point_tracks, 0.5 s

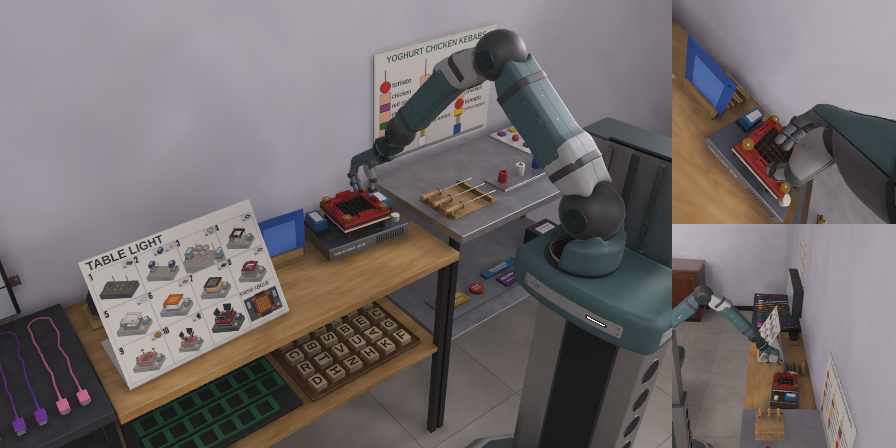R 74 -94 1670, 1 83 56, -63 -43 65, 31, tips 15 23 124, 24 70 125, 7 70 125. Base. Camera 1033, -3 -84 -54
0: (363.2, 148.1, 1.603)
1: (368.9, 191.8, 1.653)
2: (356.4, 184.4, 1.686)
3: (0.015, 0.023, 0.124)
4: (0.024, 0.070, 0.125)
5: (0.007, 0.070, 0.125)
base: (0.000, 0.000, 0.000)

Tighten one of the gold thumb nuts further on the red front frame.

0: (362.4, 148.3, 1.603)
1: (368.2, 191.9, 1.653)
2: (355.7, 184.6, 1.686)
5: (0.007, 0.071, 0.125)
base: (0.099, -0.008, -0.167)
